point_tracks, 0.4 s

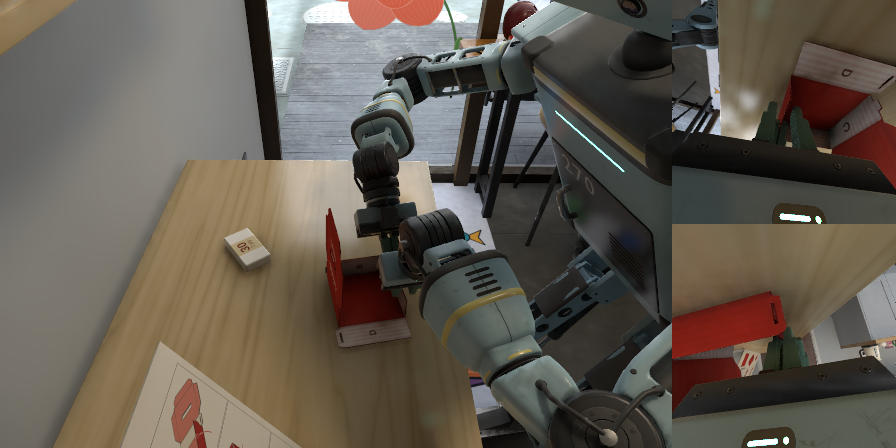R 108 87 908, 15 98 -15, 98 -14 12, 1. L 119 113 865, -6 45 89, -98 12 -13, 20. Base. Camera 703, -1 -76 -65
0: (382.8, 207.1, 0.926)
1: (388.3, 271.2, 0.906)
2: (399.4, 269.5, 0.909)
10: (417.1, 261.1, 0.758)
11: (391.7, 288.8, 0.863)
12: (413.8, 285.6, 0.868)
base: (0.000, 0.000, 0.000)

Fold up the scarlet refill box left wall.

0: (382.8, 207.1, 0.926)
1: (388.5, 271.1, 0.907)
2: (399.1, 269.5, 0.909)
10: (424.2, 267.3, 0.697)
11: (400.2, 289.0, 0.807)
12: (412.1, 287.2, 0.810)
